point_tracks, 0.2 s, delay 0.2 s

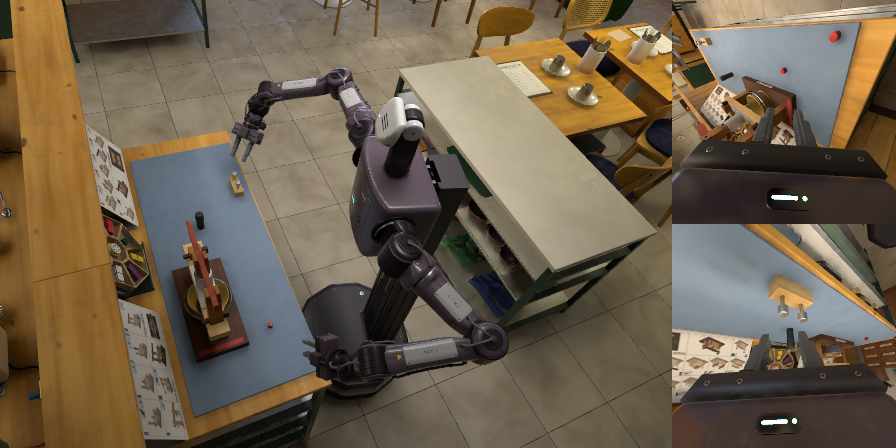R -381 -265 1851, -41 90 14, 89 43 -17, 40. L -80 351 1340, -59 -3 80, 3 100 6, 26. Base. Camera 1490, 13 -60 -79
0: (249.4, 126.7, 1.833)
1: (231.3, 152.2, 1.856)
2: (244.3, 158.3, 1.846)
10: (331.5, 358.0, 1.244)
11: (306.9, 354.8, 1.342)
12: (306.5, 338.8, 1.339)
base: (0.000, 0.000, 0.000)

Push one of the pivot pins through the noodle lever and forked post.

0: (249.1, 128.1, 1.836)
1: (231.0, 153.6, 1.858)
2: (244.0, 159.7, 1.848)
10: (331.5, 358.6, 1.244)
11: (307.0, 355.7, 1.342)
12: (306.5, 339.7, 1.340)
